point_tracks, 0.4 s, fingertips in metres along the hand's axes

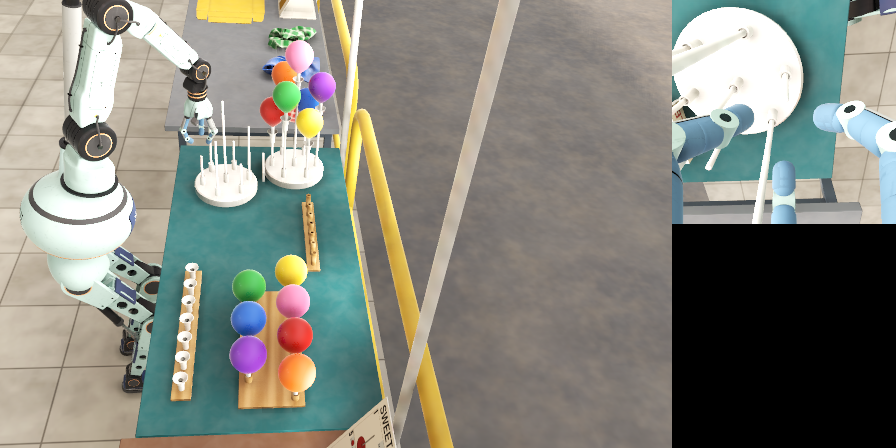R -451 -288 2140, -8 76 65, -89 -35 31, 48, tips 0 -32 146, 27 16 146, -28 16 146. Base. Camera 1435, 8 -76 -65
0: (196.9, 104.4, 2.062)
1: (207.5, 139.3, 2.130)
2: (190.8, 133.0, 2.150)
3 thumb: (0.000, -0.032, 0.146)
4 index: (0.027, 0.016, 0.146)
5 middle: (-0.028, 0.016, 0.146)
base: (0.000, 0.000, 0.000)

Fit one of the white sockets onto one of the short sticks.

0: (197.9, 87.3, 1.992)
1: (207.0, 125.0, 2.054)
2: (193.0, 116.5, 2.085)
4 index: (0.028, 0.016, 0.146)
